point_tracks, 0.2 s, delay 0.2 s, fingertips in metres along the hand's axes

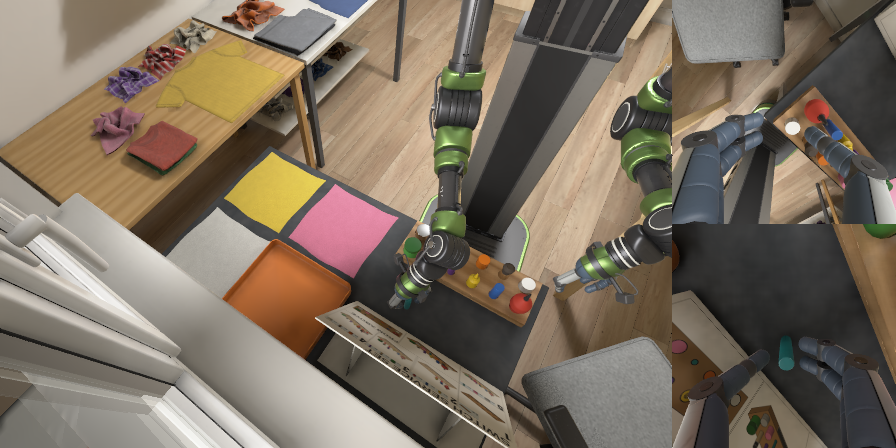R 190 202 971, 6 51 86, 88 -42 20, 32, tips 0 -25 145, 12 24 147, -12 25 146. L 540 139 827, 7 52 85, -99 14 -1, 45, tips 0 31 145, 12 -31 146, -12 -31 146. Base. Camera 1000, -7 -52 -85
0: (412.1, 282.2, 0.868)
1: (398.2, 303.8, 0.965)
2: (414.8, 294.6, 0.976)
3 thumb: (0.000, -0.025, 0.145)
4 index: (0.012, 0.024, 0.147)
5 middle: (-0.012, 0.025, 0.146)
10: (603.2, 261.8, 0.724)
11: (559.4, 286.6, 0.826)
12: (587.7, 282.6, 0.827)
13 thumb: (0.000, 0.031, 0.145)
14 index: (0.012, -0.031, 0.146)
15 middle: (-0.012, -0.031, 0.146)
base: (0.000, 0.000, 0.000)

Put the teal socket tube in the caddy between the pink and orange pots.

0: (412.3, 282.8, 0.868)
1: (399.9, 303.6, 0.966)
2: (413.6, 296.0, 0.975)
3 thumb: (0.000, -0.020, 0.145)
4 index: (0.012, 0.019, 0.147)
5 middle: (-0.012, 0.020, 0.146)
10: (603.1, 261.8, 0.724)
11: (559.2, 286.6, 0.826)
12: (587.7, 282.6, 0.827)
13 thumb: (0.000, 0.032, 0.145)
14 index: (0.012, -0.030, 0.146)
15 middle: (-0.012, -0.030, 0.146)
